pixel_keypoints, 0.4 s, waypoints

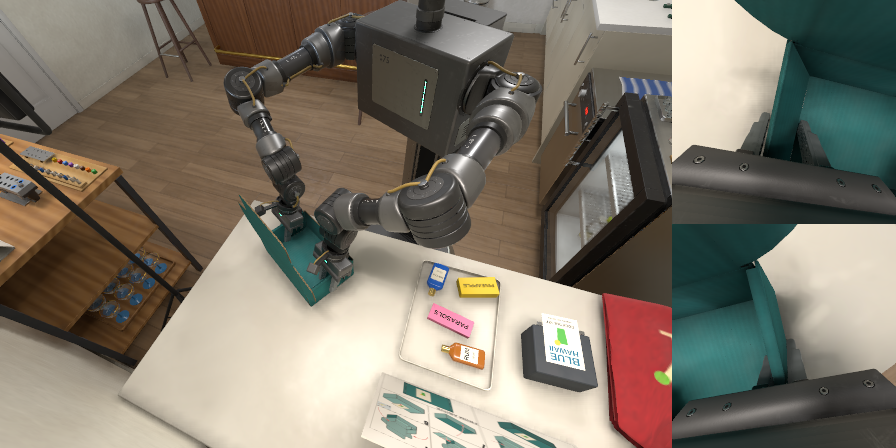R -164 40 1027, -15 72 68, -62 -60 51, 9. L -24 165 901, -15 72 67, -62 -60 51, 40. Base. Camera 852, -8 -59 -80

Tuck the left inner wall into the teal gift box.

R452478506451522507448516502 L497547506486578502496597507 B500500500
